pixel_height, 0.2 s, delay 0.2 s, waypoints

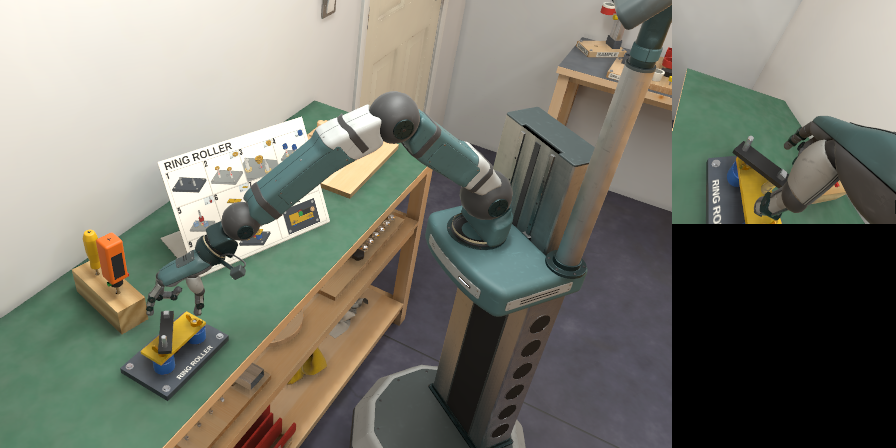R -265 980 939, -12 98 -15, -97 -15 -21, 52, tips 15 2 124, 15 95 125, 6 43 74. Base. Camera 1133, 4 62 79, 100 -7 0

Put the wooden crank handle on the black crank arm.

R211269184504508500473t500519500i500479500m500501499 B500500501
